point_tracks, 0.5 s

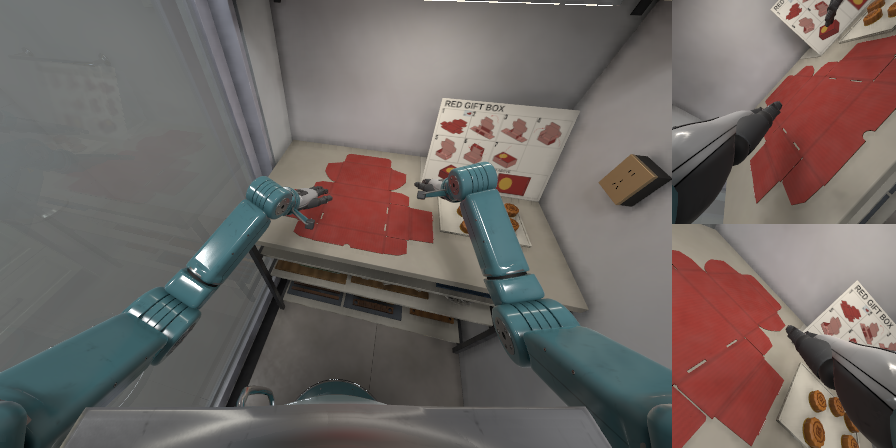R 276 -44 671, 0 64 77, 17 -76 63, 29, tips 55 104 75, 27 143 97, 4 153 103. L -75 -17 661, 3 57 82, -36 77 -52, 29, tips 55 -104 75, 27 -143 97, 4 -153 103. Base. Head 0 50. Camera 1385, 0 -64 -77
0: (441.9, 176.5, 0.579)
1: (428.1, 214.5, 0.656)
2: (426.5, 202.7, 0.687)
3: (0.055, 0.104, 0.075)
4: (0.027, 0.143, 0.097)
5: (0.004, 0.153, 0.103)
10: (303.6, 188.8, 0.563)
11: (305.9, 223.6, 0.648)
12: (313.0, 210.9, 0.674)
13: (0.055, -0.104, 0.075)
14: (0.027, -0.143, 0.097)
15: (0.004, -0.153, 0.103)
base: (0.000, 0.000, 0.000)
head: (-0.001, 0.881)

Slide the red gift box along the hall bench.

0: (435.7, 190.1, 0.615)
1: (423.3, 224.7, 0.692)
2: (422.0, 212.9, 0.723)
3: (0.056, 0.104, 0.075)
5: (0.004, 0.153, 0.102)
10: (305.4, 201.8, 0.599)
11: (307.4, 233.2, 0.684)
12: (314.1, 220.7, 0.710)
